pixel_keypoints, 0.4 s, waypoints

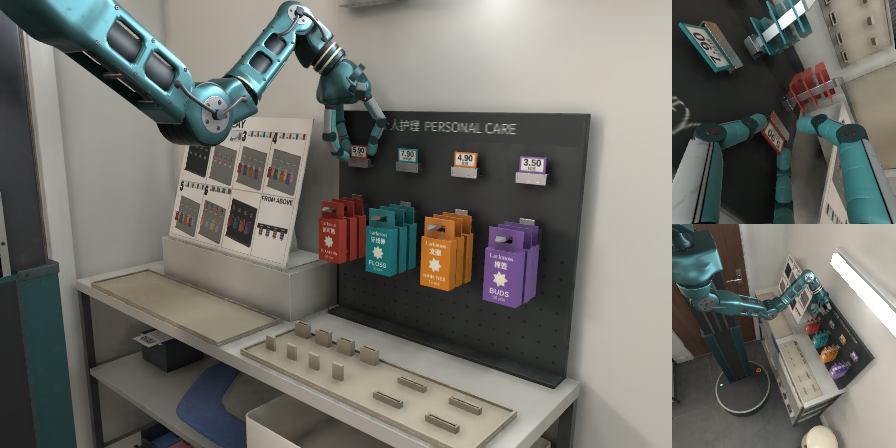R 32 -138 1047, 18 90 40, -97 8 24, 43, tips 0 -32 153, 23 13 151, -28 16 153. Base. Camera 427, 0 -98 -21

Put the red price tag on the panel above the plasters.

R506291501536385499497390501t500495500i506504501m497502500 B500500500
